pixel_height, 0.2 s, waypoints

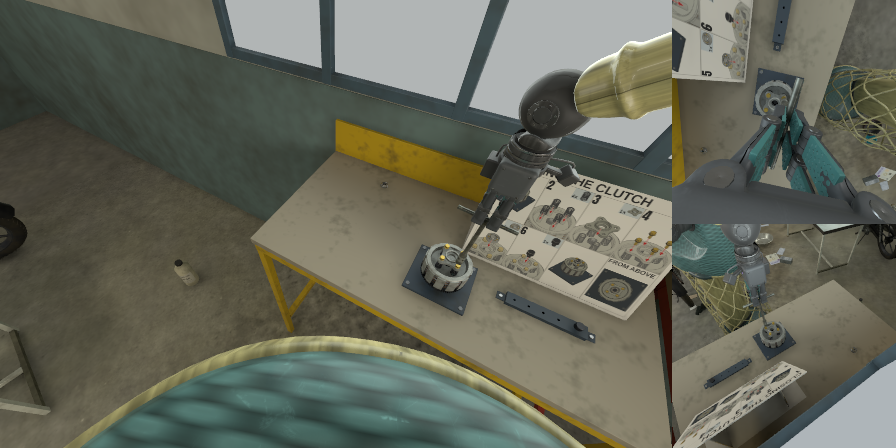R 301 429 370, 1 100 0, -58 0 -81, 8. Base. Camera 728, 0 77 63, 100 0 0

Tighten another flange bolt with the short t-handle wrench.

R488216299500446501493 B500500500
